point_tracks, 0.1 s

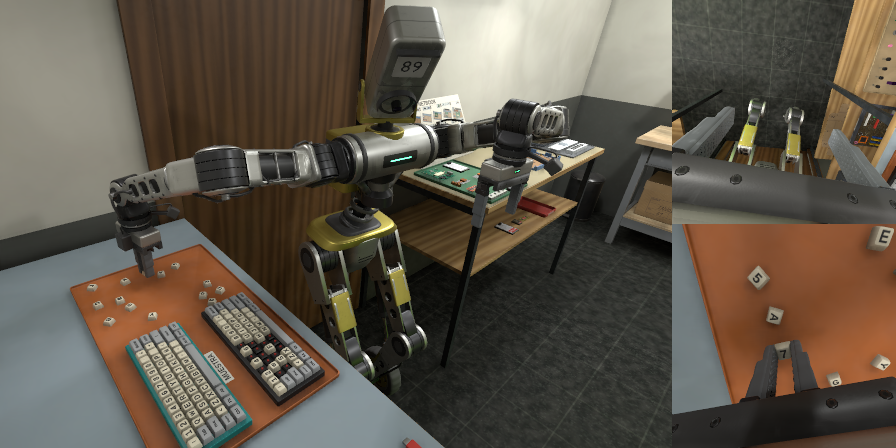R -460 111 968, -4 88 47, 79 32 -52, 17. L 342 -21 861, -4 88 47, -82 24 -52, 110. Base. Camera 619, 4 -88 -47
0: (136.0, 225.1, 0.912)
1: (141.2, 265.8, 0.978)
2: (149.5, 271.6, 0.959)
10: (507.4, 160.1, 0.804)
11: (474.6, 220.4, 0.827)
12: (511.4, 206.6, 0.895)
base: (0.000, 0.000, 0.000)

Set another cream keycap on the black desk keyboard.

0: (143.2, 227.3, 0.889)
1: (147.3, 270.0, 0.951)
2: (157.7, 273.2, 0.942)
10: (507.6, 160.2, 0.804)
11: (474.7, 220.5, 0.827)
12: (511.5, 206.7, 0.895)
